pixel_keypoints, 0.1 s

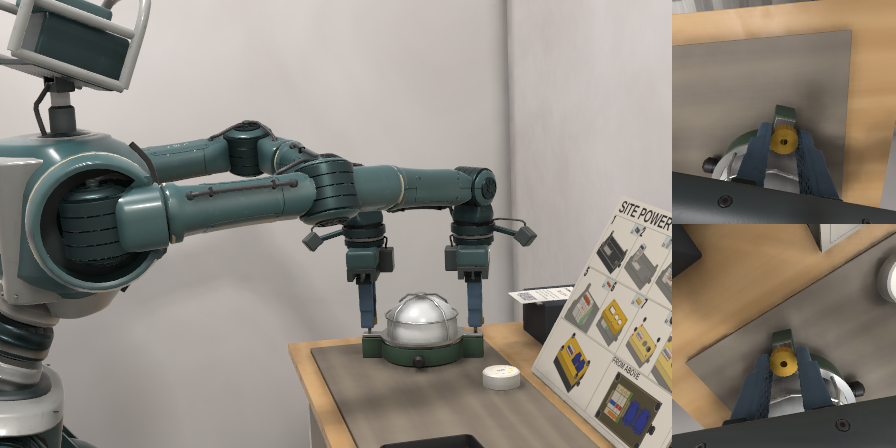R 222 146 1755, 5 98 18, -16 19 -97, 24. L 53 151 1783, 6 98 18, 15 -19 97, 24. Base. Camera 545, -5 -98 -18

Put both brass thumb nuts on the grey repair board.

R639522493643628490639637496 L520524502526627499524636504 B500500500
